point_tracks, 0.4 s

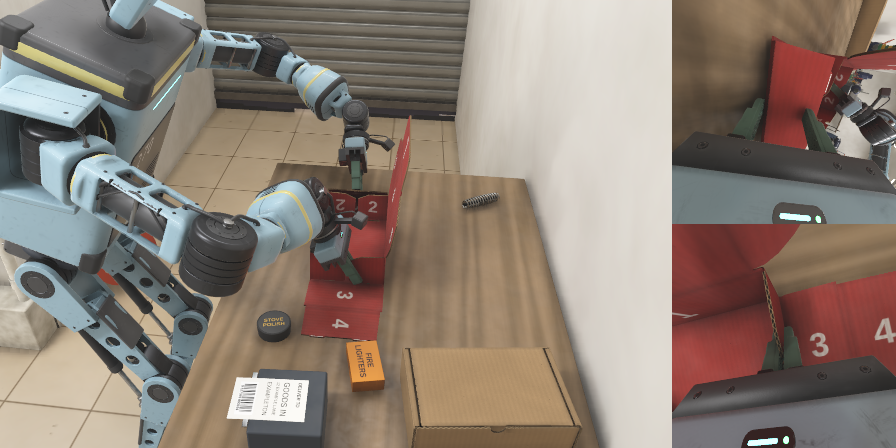R 42 109 1201, 48 75 45, -13 57 -81, 3. L 53 -82 1437, 1 94 -34, -12 -34 -93, 54. Base. Camera 799, 1 -82 -58
0: (326.6, 232.4, 1.147)
1: (355.6, 271.8, 1.211)
2: (354.4, 279.0, 1.192)
10: (355.5, 146.7, 1.478)
11: (355.1, 183.9, 1.402)
12: (357.6, 195.7, 1.471)
base: (0.000, 0.000, 0.000)

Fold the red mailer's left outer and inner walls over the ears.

0: (326.8, 238.1, 1.156)
1: (355.7, 277.3, 1.218)
2: (354.7, 283.7, 1.201)
10: (355.7, 143.5, 1.453)
11: (355.2, 181.4, 1.376)
12: (358.0, 193.7, 1.450)
